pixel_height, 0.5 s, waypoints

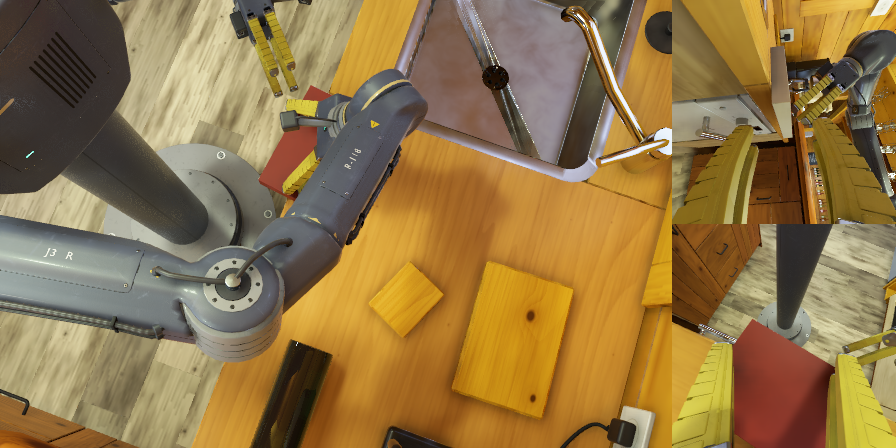R -53 964 306, -58 81 2, 3 0 100, 110. L -73 988 440, 37 0 -93, 0 -100 0, 71. Camera 1002, 2 98 18, 100 -2 0

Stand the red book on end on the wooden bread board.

R293149039500491500500 L284079013500500500499
